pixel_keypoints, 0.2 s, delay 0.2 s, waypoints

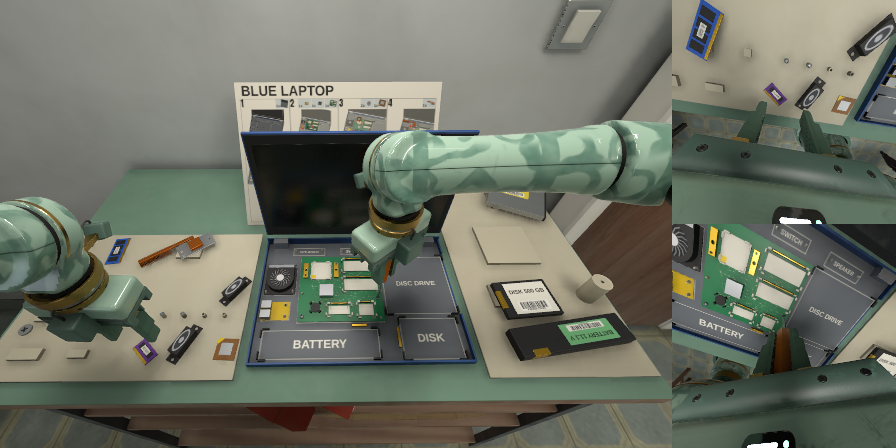R 78 79 486, 1 69 73, 78 -46 42, 16. L -300 159 433, 0 68 73, 100 2 -3, 47. Base. Head -1 47. Camera 508, 0 -68 -73

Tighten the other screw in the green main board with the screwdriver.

R556495503539575508554563499 L245597500319659501274657501 B500500500 E499500
